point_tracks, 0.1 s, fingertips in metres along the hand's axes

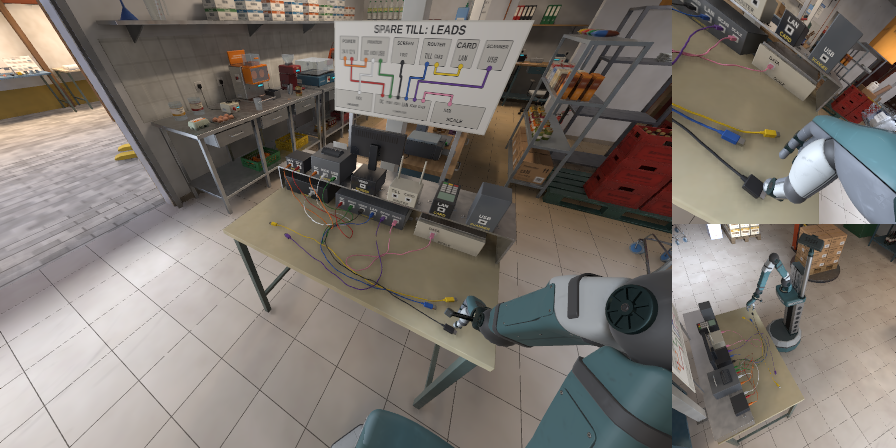R 391 299 711, -9 69 72, 58 -55 60, 21, tips 16 22 125, 15 72 126, 6 43 74. Base. Head 32 42. Camera 766, 0 -74 -67
0: (479.1, 300.3, 0.625)
1: (456.6, 322.3, 0.699)
2: (459.8, 312.0, 0.723)
3 thumb: (0.016, 0.022, 0.125)
4 index: (0.015, 0.072, 0.126)
5 middle: (0.006, 0.043, 0.074)
base: (0.000, 0.000, 0.000)
head: (0.565, 0.734)

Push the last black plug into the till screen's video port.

0: (475.0, 308.0, 0.638)
1: (451.5, 327.3, 0.714)
2: (455.4, 317.5, 0.738)
